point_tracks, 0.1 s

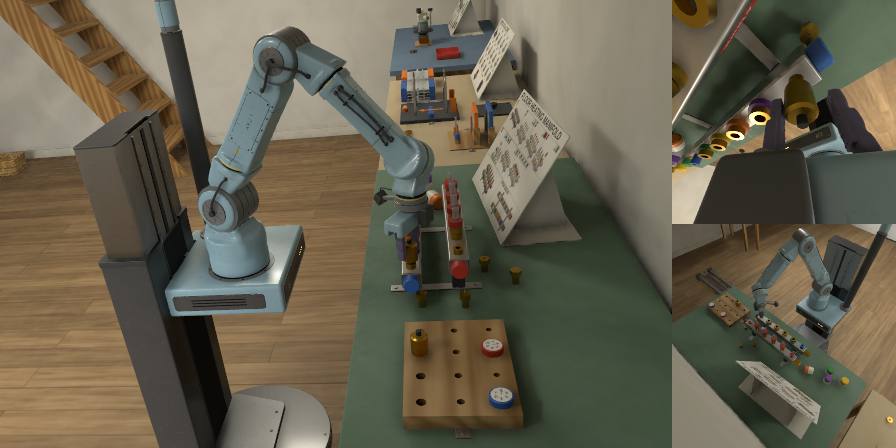R 165 43 1341, 11 89 45, -59 42 -69, 44. Base. Camera 1591, -11 -89 -44
0: (409.9, 191.7, 1.287)
1: (420.3, 236.6, 1.363)
2: (405.2, 249.8, 1.319)
base: (0.000, 0.000, 0.000)

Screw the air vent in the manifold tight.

0: (409.0, 192.0, 1.286)
1: (415.3, 240.9, 1.348)
2: (409.7, 245.9, 1.332)
